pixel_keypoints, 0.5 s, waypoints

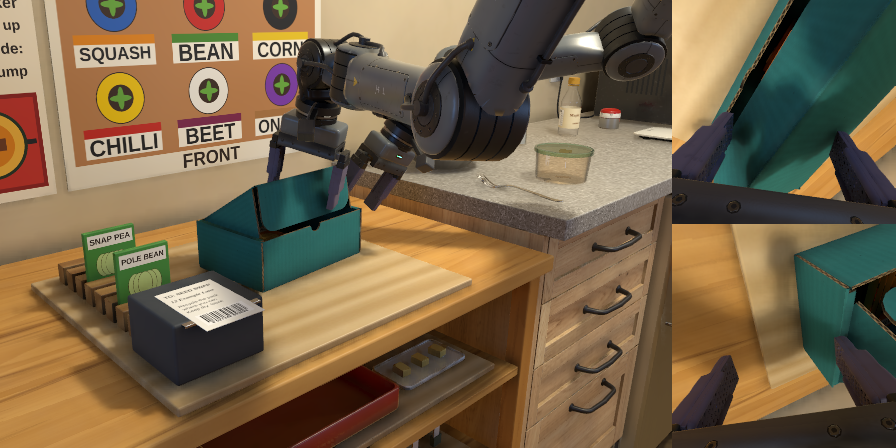R 37 -48 1157, -54 79 30, -60 -11 -79, 94. L -53 -54 1033, -19 87 45, -93 -31 21, 94. Base. Camera 406, 1 -95 -31

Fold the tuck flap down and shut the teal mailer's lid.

R557379499536467498502454502 L481384488444469500496508475 B500500500
